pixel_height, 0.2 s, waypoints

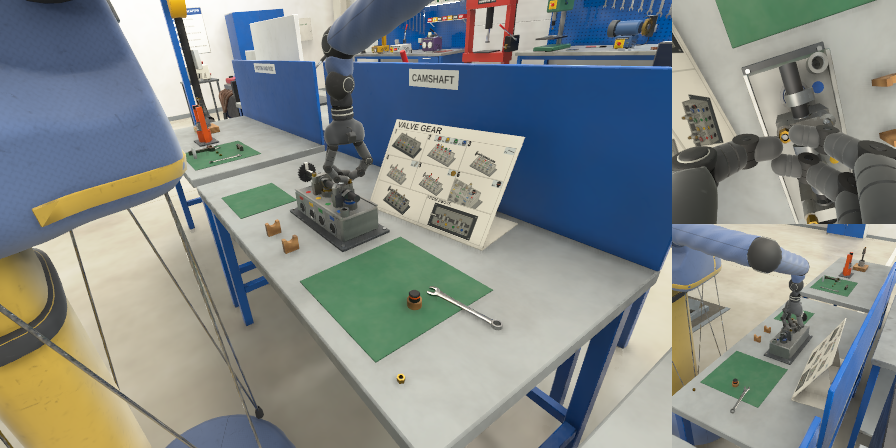R 0 387 994, 1 100 0, -98 1 -21, 0, tips 0 -13 161, 15 14 162, -15 -2 155. Camera 539, -5 47 88, 100 10 0

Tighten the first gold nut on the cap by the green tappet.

R349179150500551500500t500523484i500476486m500493495
